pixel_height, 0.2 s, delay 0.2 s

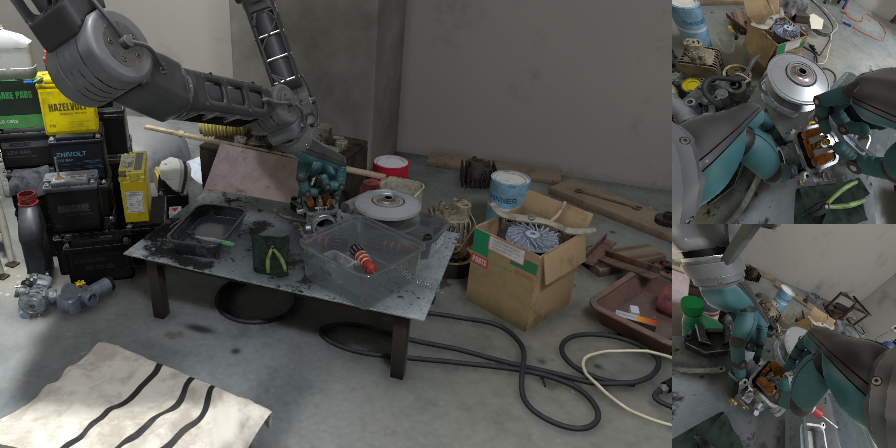R -17 536 1142, 1 100 0, 89 -1 46, 4, tips 18 33 107, 18 60 108, 7 44 74, -10 40 66. L -31 580 1193, -25 66 -71, -88 -46 -11, 18, tips 16 -23 125, 15 -68 125, 7 -45 63, -10 -43 56. Base. Camera 639, 1 46 89, 100 -2 0

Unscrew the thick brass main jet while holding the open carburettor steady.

R320197101500556500501t500500500i500500500m500500500r500500500 L315205059500500500485t502491498i501508498m500500500r500500500
